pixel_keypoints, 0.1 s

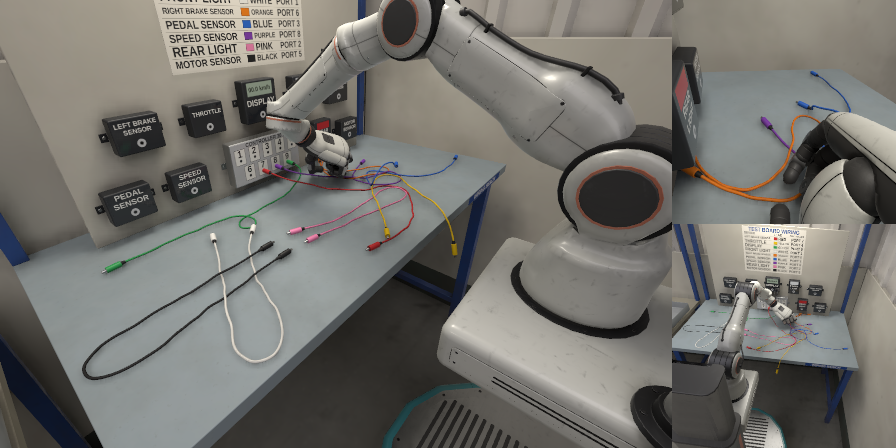R -26 -171 1072, -8 52 85, 97 -15 18, 15, tips 24 41 154, 24 92 157, 9 62 106, -14 57 94, -30 55 85. Base. Camera 422, -2 -86 -52

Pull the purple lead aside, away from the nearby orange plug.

R495385510485426508498423510t500500501i500500500m500500500r500500500l500500499
